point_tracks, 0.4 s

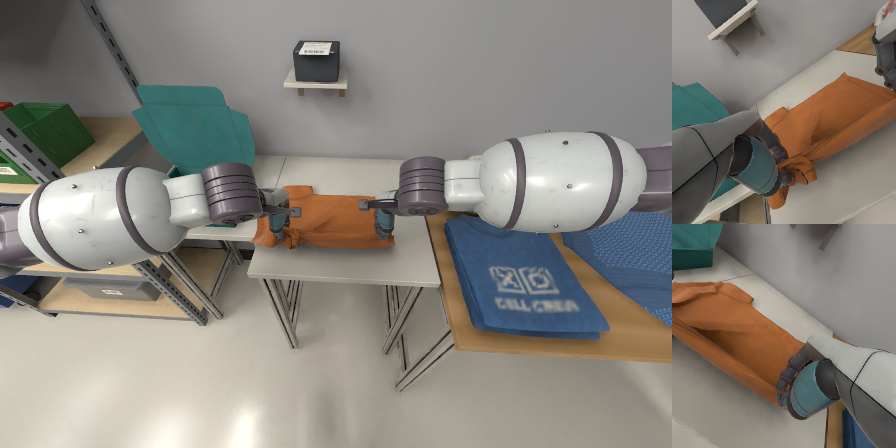R 125 26 657, 0 74 67, -1 -67 74, 0, tips 23 54 151, 31 71 154, 6 67 152. L -141 19 642, 0 68 73, -4 73 -68, 0, tips 23 -50 152, 29 -70 155, 6 -64 152. Base. Head 0 48. Camera 585, 0 -67 -74
0: (389.1, 195.6, 0.577)
1: (383.1, 235.4, 0.650)
2: (381.9, 230.1, 0.664)
3: (0.023, 0.054, 0.151)
4: (0.031, 0.071, 0.154)
5: (0.006, 0.067, 0.152)
10: (271.9, 194.8, 0.553)
11: (279.6, 233.1, 0.635)
12: (281.1, 227.3, 0.648)
13: (0.023, -0.050, 0.152)
14: (0.029, -0.070, 0.155)
15: (0.006, -0.064, 0.152)
base: (0.000, 0.000, 0.000)
head: (0.001, 0.839)

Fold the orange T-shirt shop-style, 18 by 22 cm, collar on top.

0: (392.2, 205.2, 0.551)
1: (384.6, 241.0, 0.636)
2: (383.5, 234.8, 0.649)
3: (0.024, 0.073, 0.142)
4: (0.029, 0.055, 0.148)
5: (0.006, 0.064, 0.151)
10: (269.2, 200.5, 0.535)
11: (278.4, 235.7, 0.625)
12: (279.8, 229.3, 0.637)
13: (0.025, -0.074, 0.142)
14: (0.029, -0.051, 0.147)
15: (0.006, -0.060, 0.150)
